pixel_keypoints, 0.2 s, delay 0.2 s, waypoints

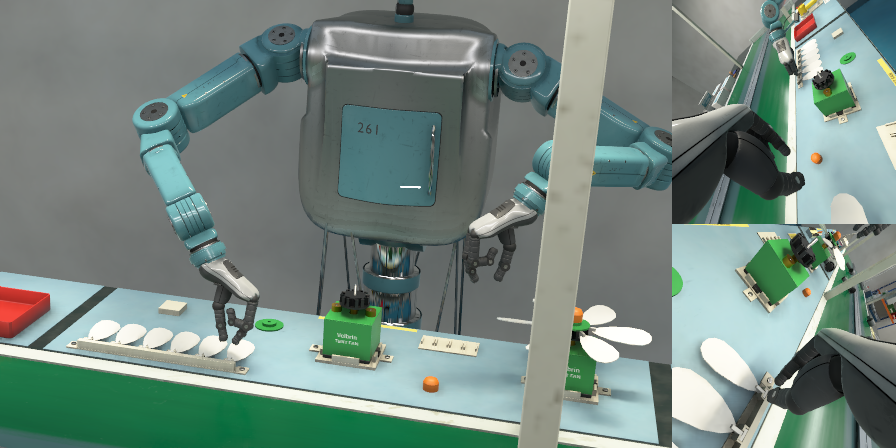R -187 197 1789, -18 97 14, 96 21 -21, 0, tips 15 35 124, 16 58 126, 6 44 74. L 257 86 1730, -5 95 30, 97 -3 25, 16, tips 15 -25 124, 16 -68 125, 7 -44 74. Base. Camera 810, 5 -95 -31

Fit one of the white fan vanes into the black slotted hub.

R406595506391690506399693506t500500500i500501500m500500500 L655474500t500500500i500500500m500500499 B499500500
